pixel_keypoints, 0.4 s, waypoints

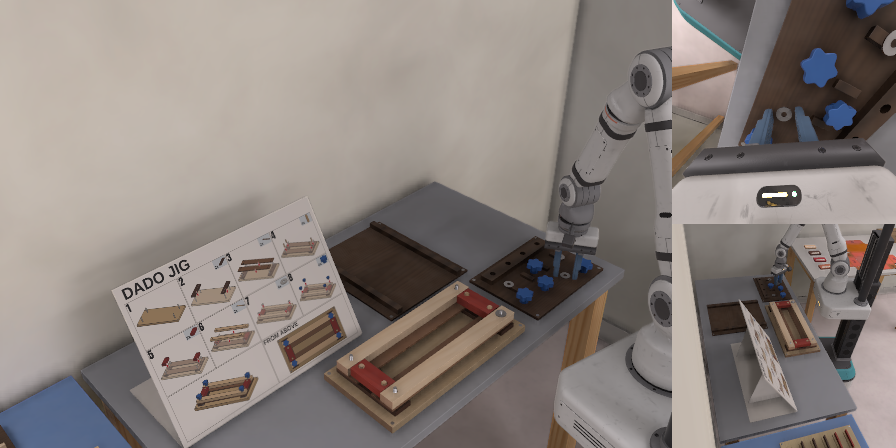R 536 112 1713, 4 83 55, -95 -14 28, 31. Base. Camera 1922, -4 -84 -55

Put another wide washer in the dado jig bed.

R734506500732571502722569498 B500500500
